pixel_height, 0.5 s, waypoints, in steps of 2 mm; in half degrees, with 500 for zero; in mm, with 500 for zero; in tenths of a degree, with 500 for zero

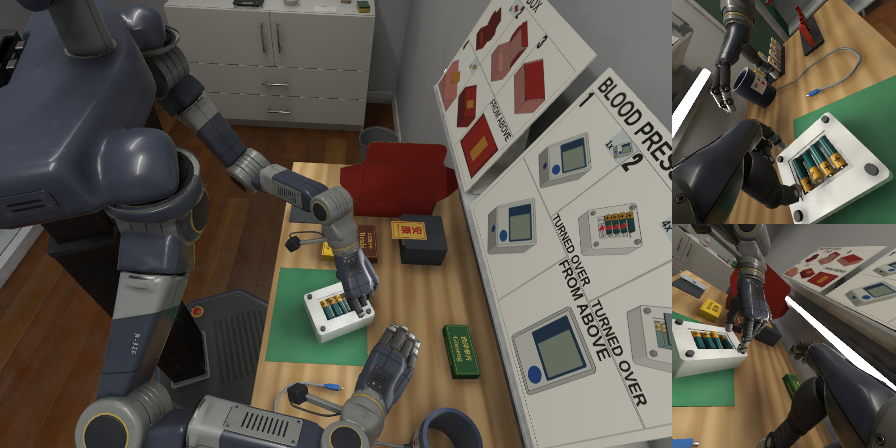R 111 708 253, 22 90 38, 45 -44 78, 96, tips 15 -24 116, 21 118 117, 4 118 118, -12 119 114, -28 113 96. L 66 752 413, 15 99 4, -35 1 94, 38, tips 15 -10 124, 15 -82 126, 6 -44 68, -10 -41 60, -22 -41 54. Base. Camera 1606, 2 76 65, 100 -3 0

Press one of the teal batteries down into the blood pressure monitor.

R381363449t500500500i500500500m500500500r500499501l499503497 L357307427495500518499t500500500i500501500m500500505r500500506l501502505 B500500500
